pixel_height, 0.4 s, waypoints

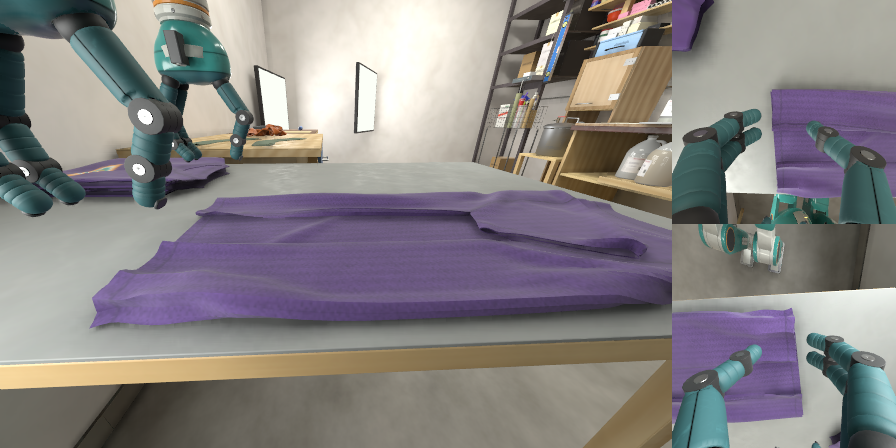R -167 42 153, -1 100 -1, -100 -1 -4, 49, tips 0 -34 146, 12 33 147, -12 33 147. L -188 41 359, 0 100 0, 100 0 4, 50, tips 0 34 146, 12 -33 147, -12 -33 147. Base. Head 15 25. Camera 141, 0 42 91, 100 0 0

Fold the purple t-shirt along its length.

R103204085500499499491t500506499i500495500m500495500 L214158086500499499491t500494499i500504499m500505499 B500500500
